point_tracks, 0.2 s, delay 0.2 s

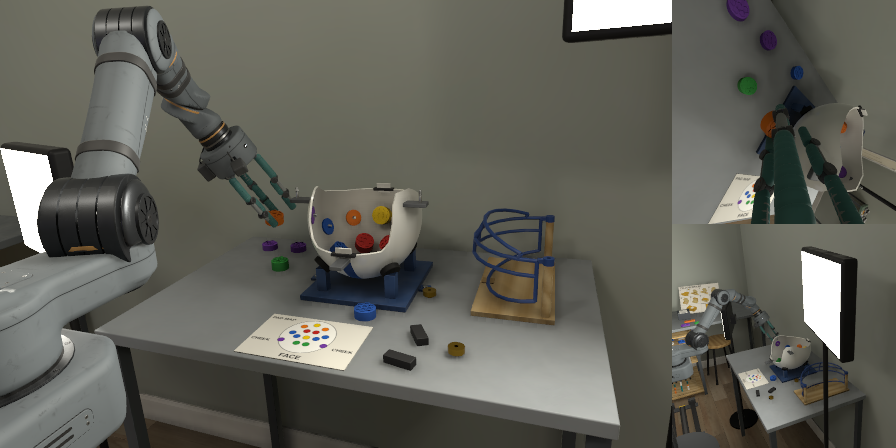R -126 -29 1099, 54 69 49, 34 -71 62, 48. Base. Camera 437, -7 -96 -29
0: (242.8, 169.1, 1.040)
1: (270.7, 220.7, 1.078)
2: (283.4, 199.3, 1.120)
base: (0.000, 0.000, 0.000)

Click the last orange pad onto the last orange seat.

0: (273.0, 133.3, 1.017)
1: (294.1, 186.9, 1.072)
2: (310.0, 167.1, 1.100)
base: (0.000, 0.000, -0.001)
